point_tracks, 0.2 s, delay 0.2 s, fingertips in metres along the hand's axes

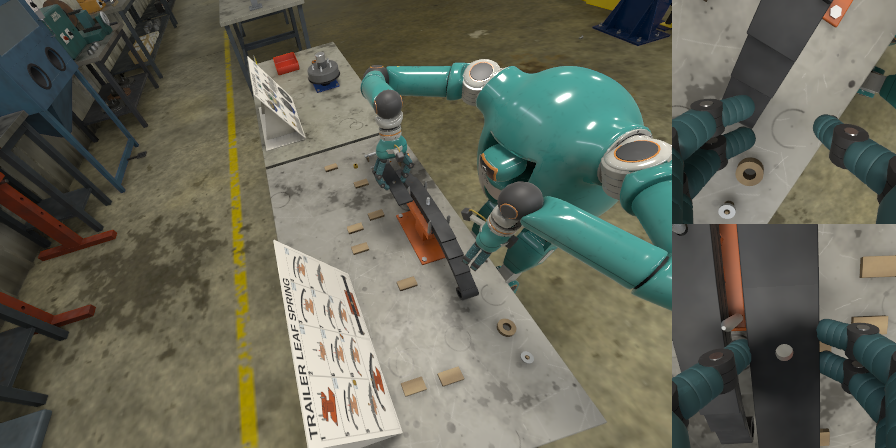R 178 -131 932, 18 76 62, -96 29 -7, 38, tips 0 -28 145, 12 27 146, -12 27 146. L 359 76 760, 9 50 86, 73 -62 29, 37, tips 0 28 146, 12 -27 146, -12 -26 146. Base. Camera 864, -17 -62 -77
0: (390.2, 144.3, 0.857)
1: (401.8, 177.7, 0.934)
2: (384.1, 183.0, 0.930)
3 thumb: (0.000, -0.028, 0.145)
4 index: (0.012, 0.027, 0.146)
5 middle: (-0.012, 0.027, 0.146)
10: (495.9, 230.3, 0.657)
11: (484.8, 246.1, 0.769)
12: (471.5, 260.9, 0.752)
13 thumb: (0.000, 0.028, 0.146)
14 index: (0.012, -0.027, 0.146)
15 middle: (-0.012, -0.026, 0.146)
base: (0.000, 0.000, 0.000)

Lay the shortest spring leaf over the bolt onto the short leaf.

0: (408.5, 147.8, 0.819)
1: (416.6, 183.2, 0.895)
2: (402.7, 187.1, 0.892)
3 thumb: (0.000, 0.005, 0.130)
4 index: (0.012, -0.001, 0.136)
5 middle: (-0.012, -0.001, 0.137)
10: (522.7, 269.9, 0.631)
11: (507.6, 281.9, 0.742)
12: (498.0, 300.8, 0.719)
14 index: (0.012, -0.027, 0.147)
15 middle: (-0.012, -0.027, 0.147)
